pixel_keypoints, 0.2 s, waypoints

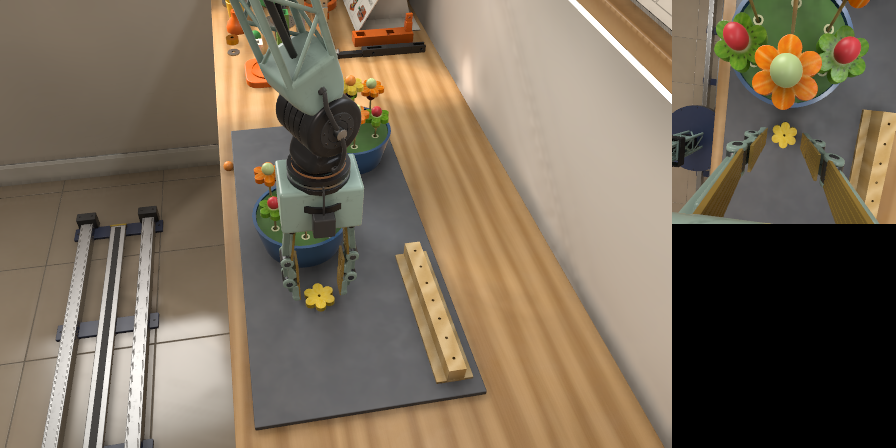R -29 98 1013, -2 71 70, 99 -10 13, 66. Camera 1648, 1 -70 -71

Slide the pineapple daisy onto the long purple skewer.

R481516506457593506507584506
